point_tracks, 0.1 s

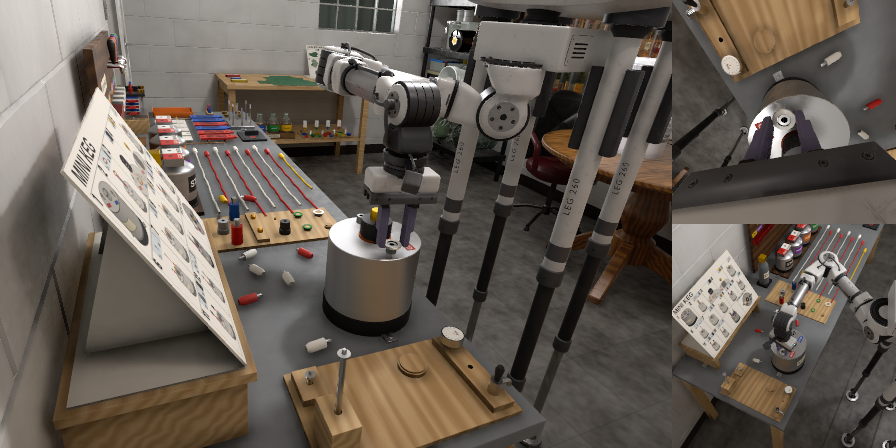R 97 27 732, -7 90 43, -98 3 -22, 31. Base. Camera 518, 7 -90 -43
0: (402.0, 171.5, 0.680)
1: (406.0, 238.2, 0.738)
2: (377.7, 239.2, 0.727)
base: (0.000, 0.000, 0.000)

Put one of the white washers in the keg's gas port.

0: (401.7, 173.3, 0.682)
1: (404.8, 239.8, 0.739)
2: (378.4, 240.8, 0.728)
